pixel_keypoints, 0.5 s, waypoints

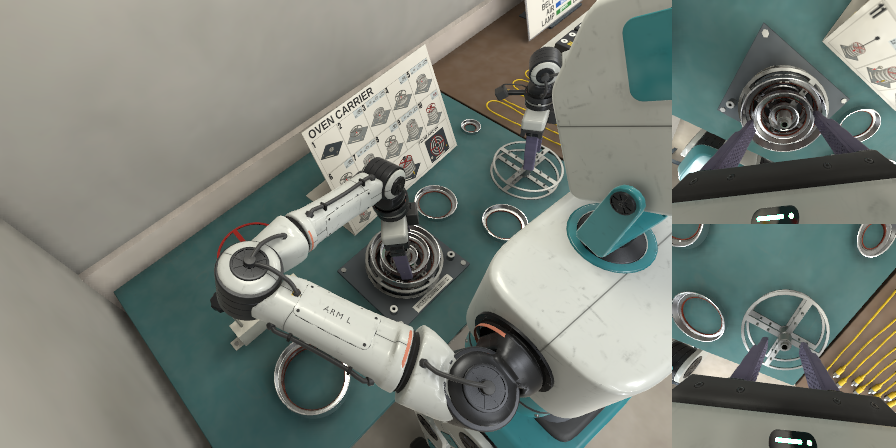R 506 -175 1055, 26 61 75, 47 -76 45, 58. L 155 60 916, 28 54 80, 5 -84 55, 109. Base. Camera 895, -8 -55 -83

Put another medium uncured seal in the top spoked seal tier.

R698346506691408515694393497 L559499509566502511569583506 B500500500
